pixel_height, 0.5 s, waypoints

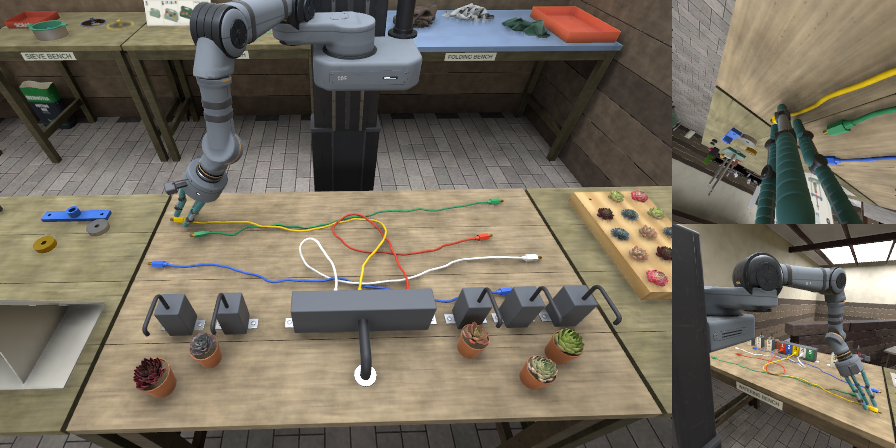R -430 693 692, -57 82 5, 82 57 -6, 28. Base. Camera 719, 0 72 69, 100 0 0

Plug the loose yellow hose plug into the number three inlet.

R184217020499500501472 B500500500
